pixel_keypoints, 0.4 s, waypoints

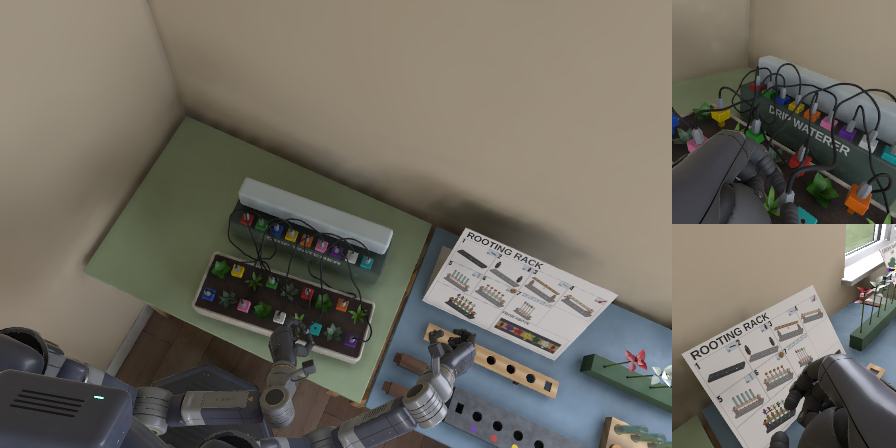R 260 250 1193, -13 -41 90, 99 -7 11, 12, tips 17 28 107, 18 66 108, 6 44 74, -10 40 66, -21 39 59. L -75 269 1285, 51 -12 85, 57 79 -23, 3, tips 19 -32 108, 18 -56 109, 6 -46 62, -10 -43 55, -22 -42 50. Base. Camera 1477, 8 -35 -93

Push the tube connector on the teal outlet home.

R627707500601658500616656501t500499500i500500500m499500500r500500500l501500499 L450671526479654524476646523t500489494i503512492m500500500r500500500l500500500
